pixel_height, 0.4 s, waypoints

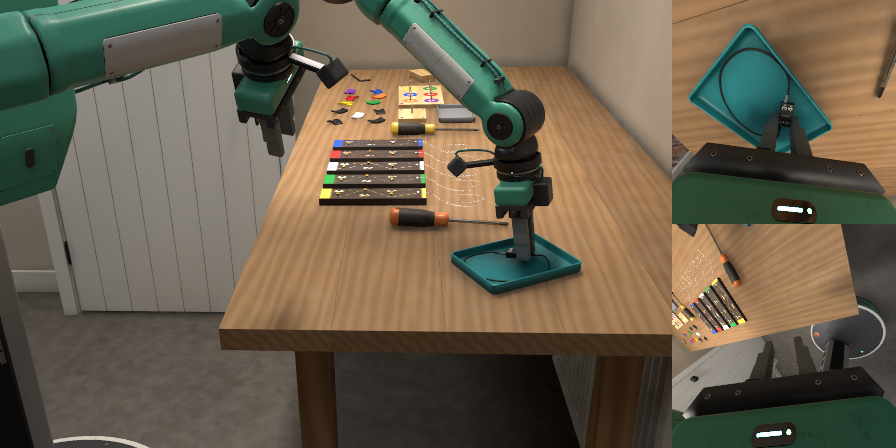R -84 296 935, 3 88 47, -34 45 -83, 30. L 274 519 1024, 14 99 -6, 45 -1 89, 17. Camera 541, -2 41 91, 100 4 0

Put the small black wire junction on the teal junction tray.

R280136245 L524246024499500501515
